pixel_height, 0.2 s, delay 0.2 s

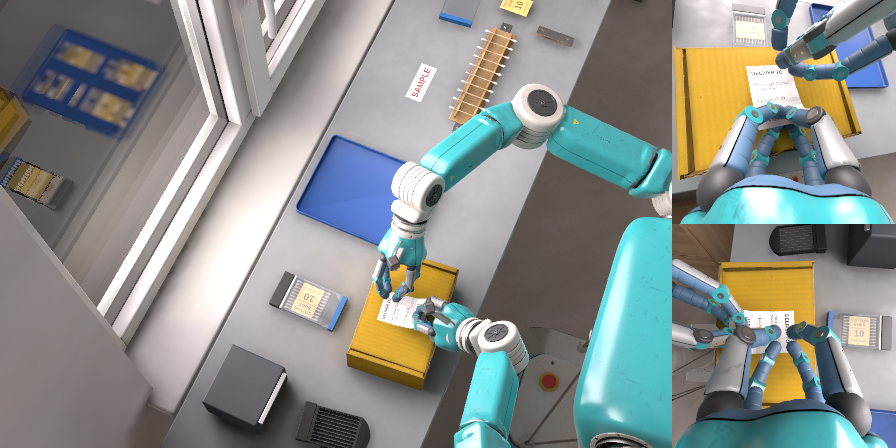R 52 1677 601, -20 77 -60, -48 46 75, 13, tips 0 -13 123, 13 0 123, 0 13 123, -13 0 123. L 106 1699 565, -57 66 50, -11 -66 74, 0, tips 0 6 122, 7 0 122, 0 -6 122, -8 0 123. Base. Camera 1808, -3 92 40, 100 3 0

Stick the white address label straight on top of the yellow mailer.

R393301110500500500501t500500500i500500500m500500500r500500500 L422313108500500500501t500492495i488500492m501513492r509501495 B500500500
